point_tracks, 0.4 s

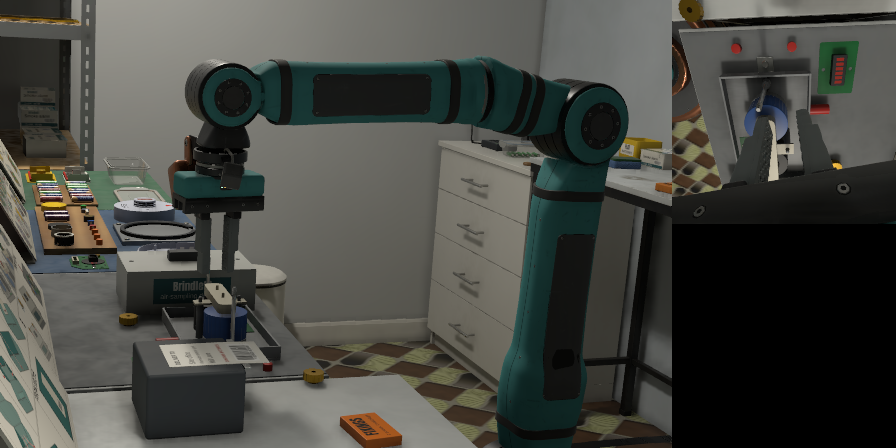R -159 52 1355, -7 98 21, -87 5 -49, 24. Base. Camera 465, 6 -98 -20
0: (218.8, 172.6, 1.330)
1: (230.1, 260.9, 1.366)
2: (199.3, 263.1, 1.344)
base: (0.000, 0.000, 0.000)

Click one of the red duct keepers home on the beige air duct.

0: (214.5, 225.6, 1.289)
1: (226.2, 314.9, 1.326)
2: (195.9, 319.1, 1.301)
